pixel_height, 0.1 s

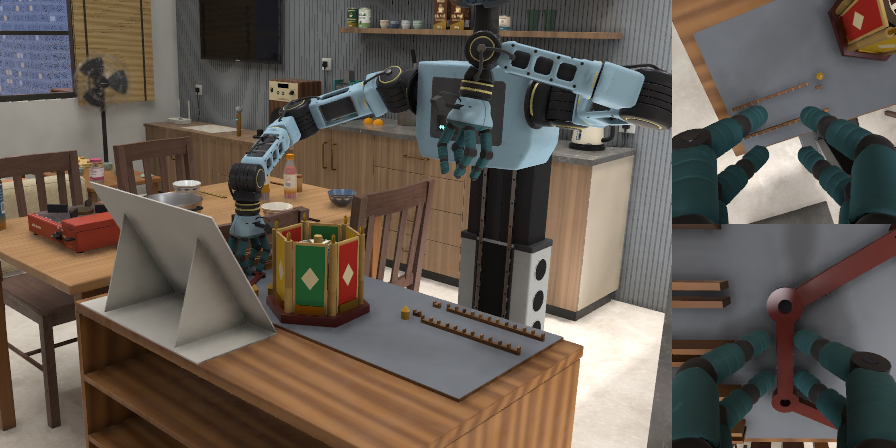R -203 567 1733, 0 100 0, -67 0 -74, 17, tips 18 -18 131, 19 15 131, -19 16 131, -19 -16 131. L 236 256 1388, -16 98 -8, -45 0 89, 24, tips 19 20 131, 19 -20 131, -19 -20 131, -19 20 131. Base. Camera 590, 0 25 97, 100 -2 0

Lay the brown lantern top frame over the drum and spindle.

R247267020500500500493t500506500i500501500m500496501r500504501 L458169334500500500499t500499500i500500500m500500500r500500500 B500500500
